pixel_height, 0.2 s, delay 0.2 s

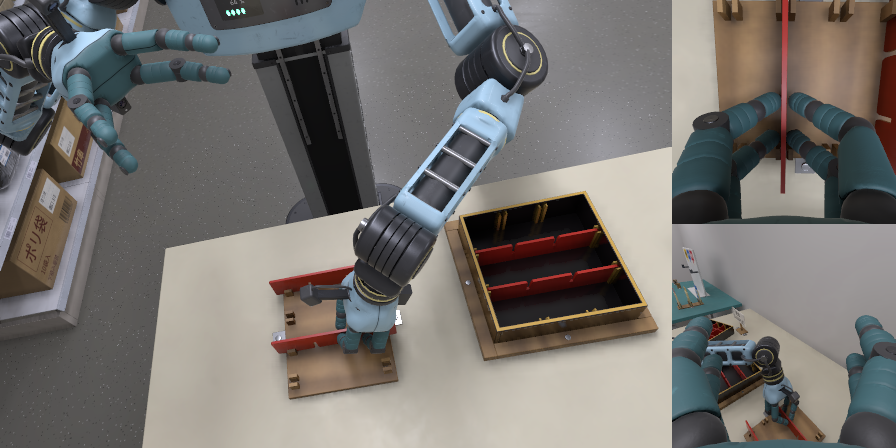R -210 264 343, 83 7 -55, -55 -2 -84, 112, tips 19 -66 131, 19 66 131, -19 66 131, -19 -66 131. L -91 643 258, -34 94 -4, -11 0 99, 5, tips 19 11 131, 19 -10 131, -19 -11 131, -19 10 131. Camera 687, -15 81 57, 98 18 0

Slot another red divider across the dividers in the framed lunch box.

R165100422500500500500 L352322071500498500497t500499501i500501500m500505501r500499500
